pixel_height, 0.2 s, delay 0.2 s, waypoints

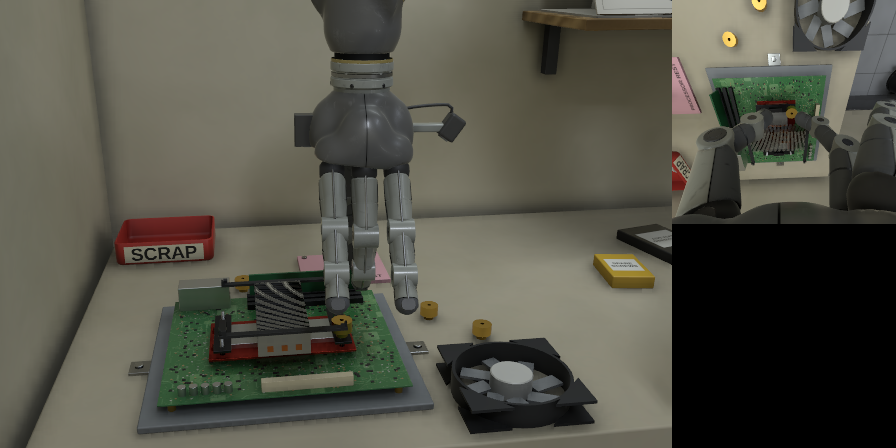R 23 279 666, -1 100 -3, 6 -3 -100, 30, tips 0 -27 176, 30 120 162, 0 26 178, -30 125 157. Base. Camera 398, 0 34 94, 100 0 0

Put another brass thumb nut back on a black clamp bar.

R380249119500591499500t500500500i500505495m500499500r500500500 B500500501
